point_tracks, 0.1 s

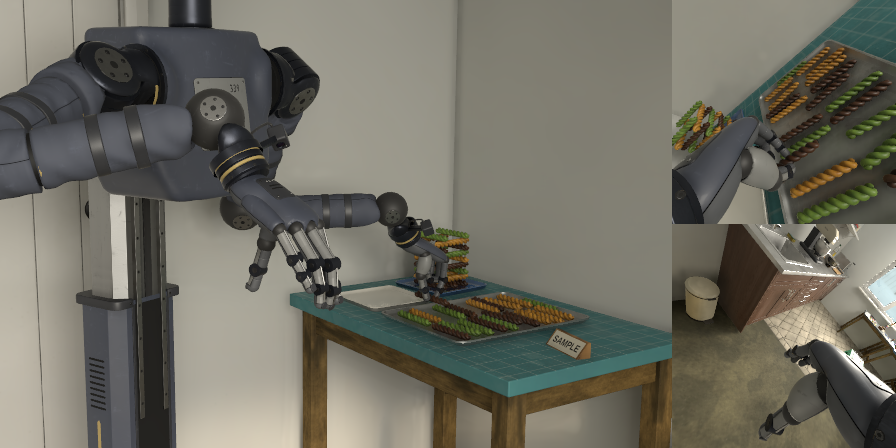R -51 76 1122, 0 99 16, 82 10 -56, 96, tips 15 -12 123, 21 106 124, 4 106 125, -13 107 122, -28 104 102. L 209 154 2091, -1 99 17, -83 9 -55, 2, tips 15 -35 124, 16 -60 125, 6 -44 71, -9 -40 63, -21 -39 56. Base. Camera 541, 0 -99 -16
0: (291.1, 186.2, 1.102)
1: (253.0, 281.2, 1.154)
2: (332.0, 294.5, 1.090)
3: (0.015, -0.012, 0.123)
4: (0.021, 0.106, 0.124)
5: (0.004, 0.106, 0.125)
6: (-0.013, 0.107, 0.122)
7: (-0.028, 0.104, 0.102)
10: (431.7, 239.6, 2.071)
11: (426.4, 294.1, 2.085)
12: (434.2, 292.8, 2.097)
13: (0.015, -0.035, 0.124)
14: (0.016, -0.060, 0.125)
15: (0.006, -0.044, 0.071)
16: (-0.009, -0.040, 0.063)
17: (-0.021, -0.039, 0.056)
base: (0.000, 0.000, 0.000)

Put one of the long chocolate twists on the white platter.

0: (290.9, 185.8, 1.103)
1: (252.9, 280.9, 1.155)
2: (331.9, 294.0, 1.090)
10: (419.5, 231.9, 2.119)
11: (414.8, 285.3, 2.133)
12: (421.8, 284.3, 2.144)
13: (0.016, -0.045, 0.121)
14: (0.018, -0.049, 0.122)
15: (0.006, -0.044, 0.069)
16: (-0.010, -0.040, 0.060)
17: (-0.021, -0.039, 0.054)
base: (0.000, 0.000, -0.001)
